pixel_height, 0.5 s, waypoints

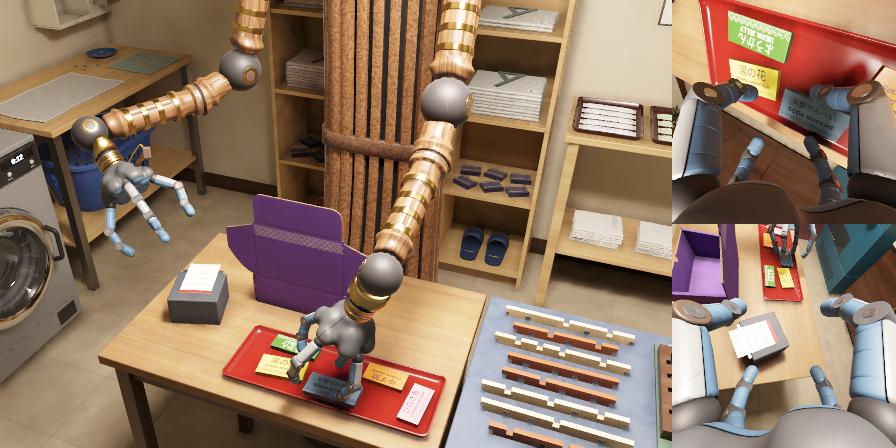R -410 802 1222, 59 63 -50, -79 35 -50, 139, tips 0 -79 179, 78 0 179, 0 79 179, -79 0 179. L -38 963 942, -42 91 6, 72 29 63, 103, tips 0 61 179, 61 0 179, 0 -61 179, -61 0 179. Base. Camera 1026, 0 54 84, 100 0 0

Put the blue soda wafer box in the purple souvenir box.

R158229224500500500501t500500500i500500500m500501500r499500500 L320370048499500500501t500500500i500500500m500500500r499500500 B500500500
